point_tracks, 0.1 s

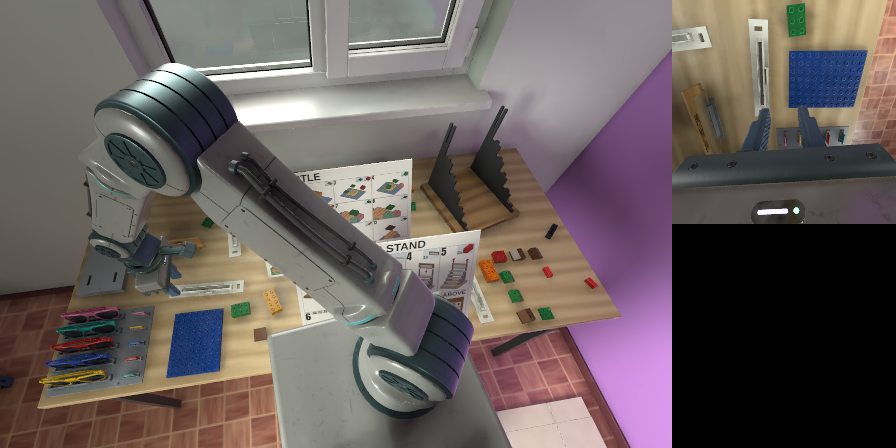R -373 137 747, 1 54 84, 21 82 -53, 33. Base. Head -14 57. Camera 871, 0 -54 -84
0: (148.2, 259.0, 0.646)
1: (174.4, 272.2, 0.761)
2: (173.0, 293.1, 0.733)
base: (0.000, 0.000, 0.000)
head: (-0.250, 0.999)

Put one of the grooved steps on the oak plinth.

0: (164.9, 260.5, 0.696)
1: (187.8, 272.5, 0.811)
2: (185.6, 292.3, 0.783)
